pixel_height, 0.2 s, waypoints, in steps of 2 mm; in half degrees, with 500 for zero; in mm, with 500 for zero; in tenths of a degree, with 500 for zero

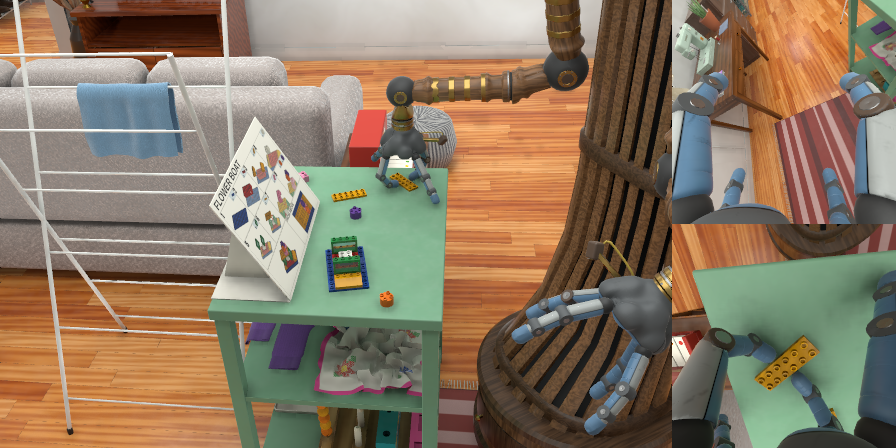R 118 1109 1787, 0 100 0, -85 0 -53, 38, tips 0 -28 162, 144 0 159, 0 29 162, -146 0 157. L 288 827 789, -75 65 -7, -16 -8 98, 195, tips 0 110 179, 110 0 179, 0 -110 179, -110 0 179. Base. Camera 1869, -4 57 82, 100 7 0

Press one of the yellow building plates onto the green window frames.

R403182379500500500494t500504500i502500499m500496501r500500500 L563363521 B500500500
